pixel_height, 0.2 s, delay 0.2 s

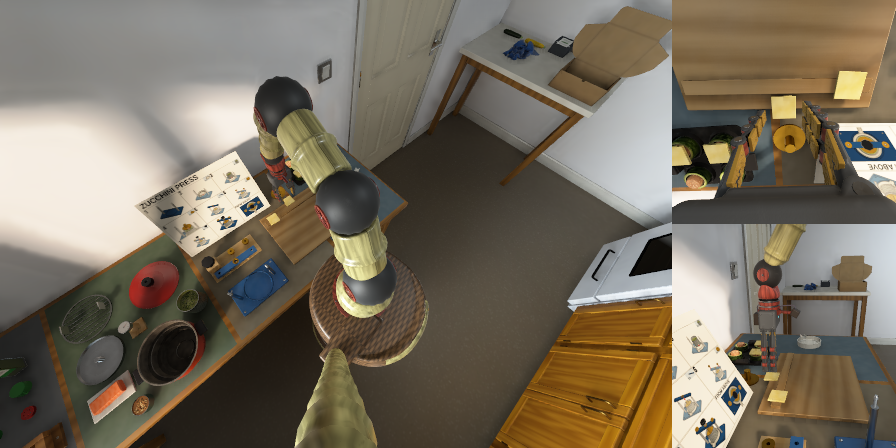R -235 913 597, 0 100 0, -74 0 -67, 59. Base. Camera 986, 0 90 43, 100 0 0

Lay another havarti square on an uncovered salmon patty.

R286195061500501500500 B500500500
